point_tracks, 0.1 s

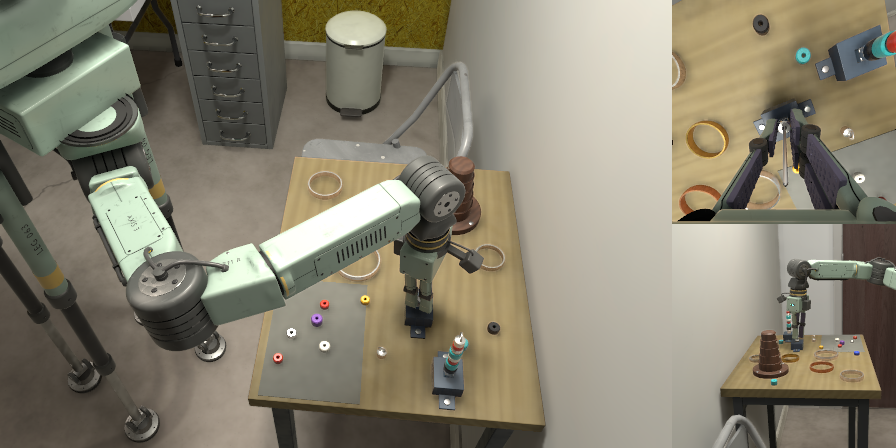R 143 117 970, 6 67 74, -46 67 -57, 15. Base. Camera 875, 1 -64 -77
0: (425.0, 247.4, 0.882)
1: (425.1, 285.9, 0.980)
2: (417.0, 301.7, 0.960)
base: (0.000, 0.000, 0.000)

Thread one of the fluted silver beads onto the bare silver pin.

0: (424.1, 249.6, 0.886)
1: (424.0, 288.5, 0.984)
2: (416.7, 302.8, 0.966)
